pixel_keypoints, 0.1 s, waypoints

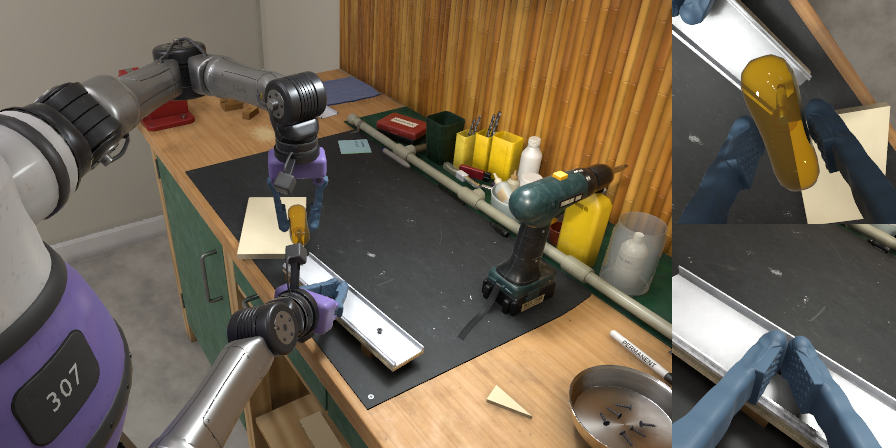R 0 105 942, 45 -16 88, 88 25 -40, 0. L -62 -7 972, -2 84 55, -99 4 -9, 31. Camera 1513, 0 -83 -55

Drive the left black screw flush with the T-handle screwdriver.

R462638507495604507506610507 L461400504459492514467501496
